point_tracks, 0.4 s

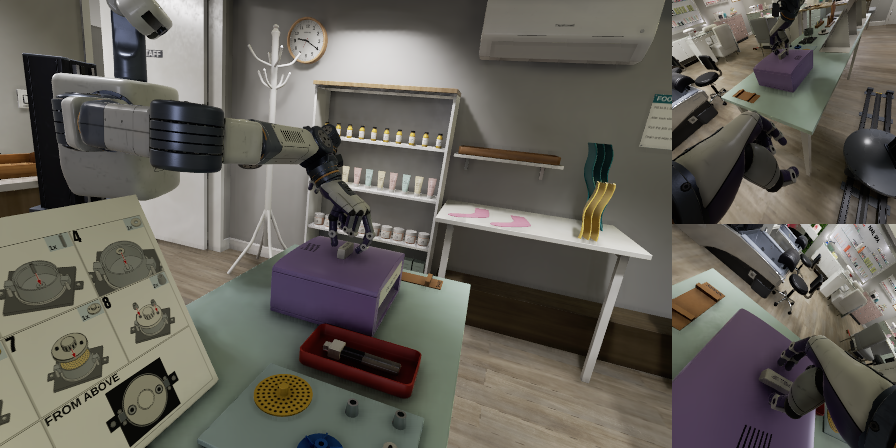R 26 43 821, -12 97 21, 90 20 -39, 44, tips 15 17 124, 25 75 125, 7 75 125, -10 41 59, -22 41 54. L -76 -124 1302, -45 89 5, -45 -28 85, 23, tips 15 -20 124, 15 -73 125, 7 -43 74, -10 -40 66, -21 -39 60. Base. Camera 1199, 9 -96 -27
0: (353.9, 188.3, 0.795)
1: (333.7, 239.6, 0.833)
2: (360.4, 246.0, 0.809)
3: (0.015, 0.017, 0.124)
4: (0.025, 0.075, 0.125)
5: (0.007, 0.075, 0.125)
6: (-0.010, 0.041, 0.059)
7: (-0.022, 0.041, 0.054)
10: (328.8, 156.0, 1.296)
11: (310.6, 186.0, 1.320)
12: (315.6, 188.5, 1.284)
13: (0.015, -0.020, 0.124)
14: (0.015, -0.073, 0.125)
15: (0.007, -0.043, 0.074)
16: (-0.010, -0.040, 0.066)
17: (-0.021, -0.039, 0.060)
base: (0.000, 0.000, 0.000)

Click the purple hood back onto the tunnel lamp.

0: (354.0, 186.3, 0.794)
1: (333.3, 237.7, 0.833)
2: (360.7, 244.2, 0.807)
3: (0.015, 0.016, 0.124)
4: (0.023, 0.077, 0.125)
5: (0.007, 0.077, 0.125)
6: (-0.010, 0.040, 0.065)
7: (-0.022, 0.040, 0.058)
10: (328.7, 156.0, 1.296)
11: (310.5, 185.9, 1.320)
12: (315.5, 188.4, 1.284)
13: (0.016, -0.020, 0.124)
17: (-0.022, -0.039, 0.059)
